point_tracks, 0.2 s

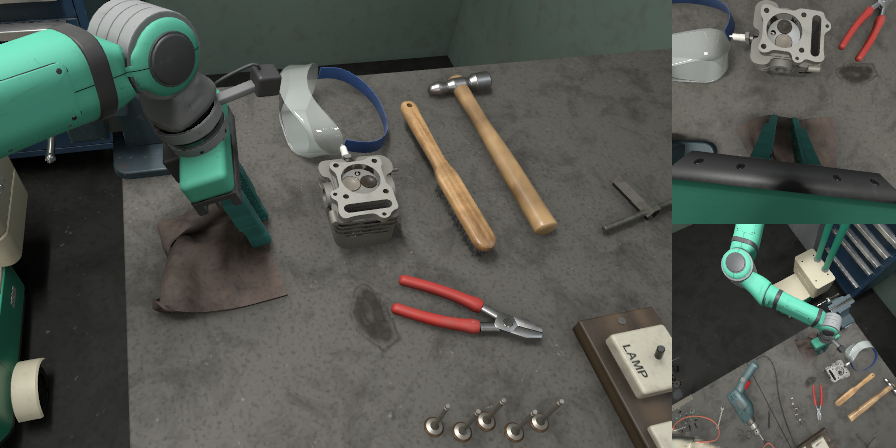R -97 1 710, 25 55 80, 17 78 -60, 26. Camera 588, 9 -61 -79
0: (216.9, 162.0, 0.615)
1: (255.0, 209.8, 0.724)
2: (258.3, 239.0, 0.696)

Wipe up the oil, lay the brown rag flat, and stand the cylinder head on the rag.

0: (195.2, 155.5, 0.625)
1: (236.1, 203.2, 0.734)
2: (238.6, 232.0, 0.707)
